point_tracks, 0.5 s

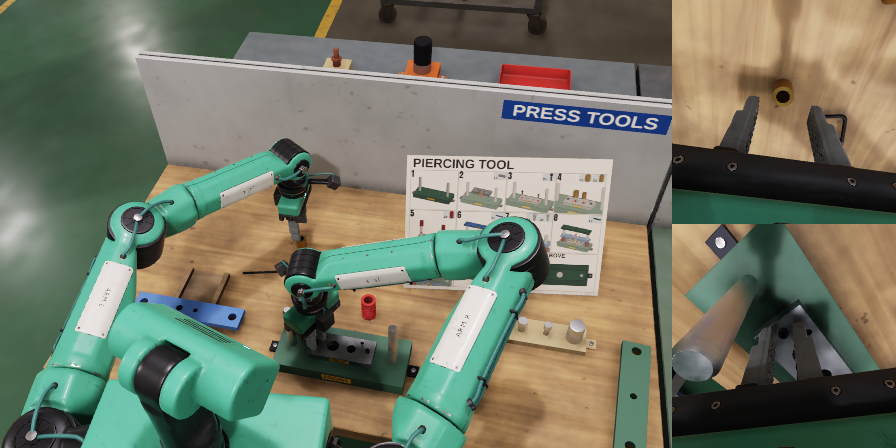R -40 233 1401, 7 69 72, 66 -57 48, 18. L -86 7 1612, 6 69 72, -23 71 -66, 47. Base. Camera 1231, -6 -69 -72
0: (309.9, 302.0, 1.315)
1: (309.0, 344.1, 1.392)
2: (321.7, 331.9, 1.410)
10: (292.9, 188.6, 1.526)
11: (294.3, 236.4, 1.590)
12: (301.8, 215.8, 1.635)
base: (0.000, 0.000, 0.000)

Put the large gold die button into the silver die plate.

0: (309.5, 301.8, 1.315)
1: (308.7, 343.9, 1.393)
2: (321.4, 331.7, 1.411)
10: (292.9, 189.8, 1.529)
11: (294.4, 237.4, 1.594)
12: (301.8, 216.9, 1.638)
